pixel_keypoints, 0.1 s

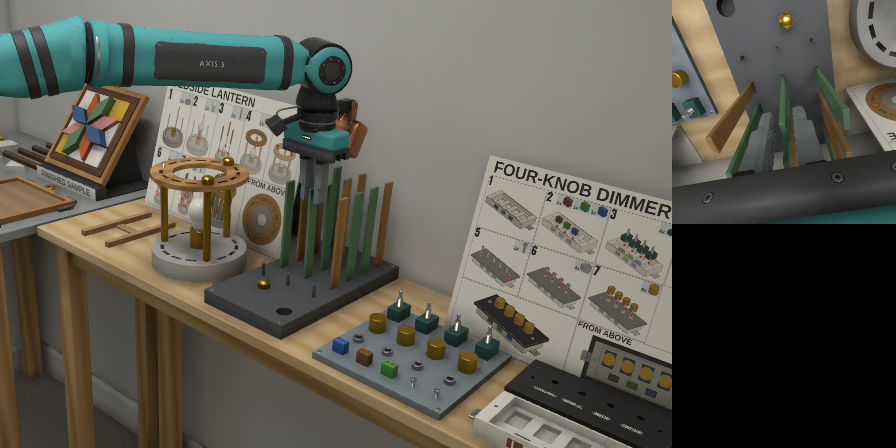R -41 -52 1322, -7 93 36, -78 -28 56, 19. Camera 619, 7 -93 -36

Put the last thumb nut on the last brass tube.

R480355500487461497464449503
